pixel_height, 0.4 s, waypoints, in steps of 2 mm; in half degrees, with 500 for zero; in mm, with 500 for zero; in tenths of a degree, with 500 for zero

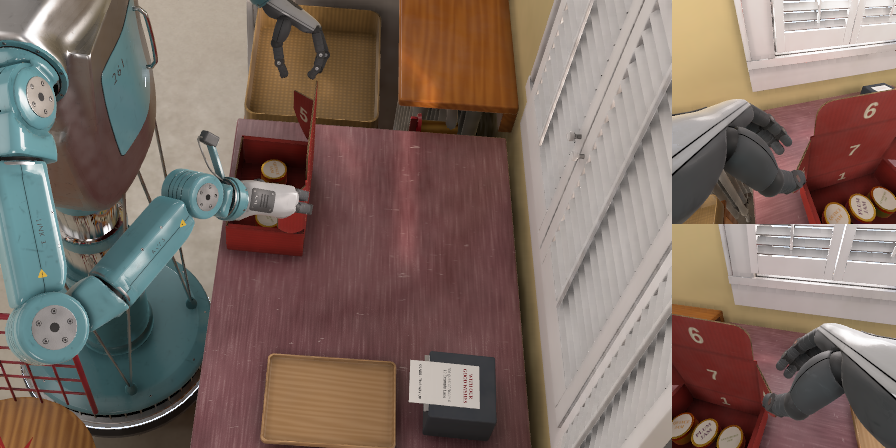R -15 1229 941, 11 79 60, 98 0 -18, 34, tips 15 23 124, 21 72 125, 4 71 125. L 6 1229 1231, 1 79 -61, -100 0 -2, 35, tips 15 -22 124, 21 -72 125, 4 -71 126. Base. Camera 2224, 5 81 59, 100 -6 0

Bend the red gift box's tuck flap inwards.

R312183511534489496501t500500500i500499500m500500500 L325068510466511501499t500500500i500501501m500500500
